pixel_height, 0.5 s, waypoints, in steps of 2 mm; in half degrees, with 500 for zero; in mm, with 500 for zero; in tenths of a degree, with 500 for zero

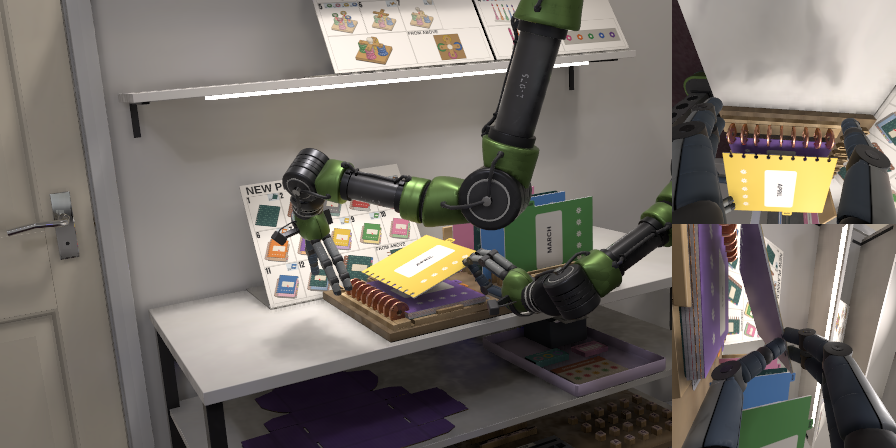R 241 399 1410, -61 -33 72, -1 -91 -42, 0, tips 0 -6 144, 12 6 146, -12 7 147. L -49 402 1409, 19 98 8, -38 0 93, 126, tips 0 75 146, 12 -74 147, -12 -74 146. Base. Camera 1295, -2 21 98, 100 8 0

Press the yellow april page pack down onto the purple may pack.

R472273438501500500500t500525485i500475486m500474484 L326276446t500501500i500501500m500501500 B500500500
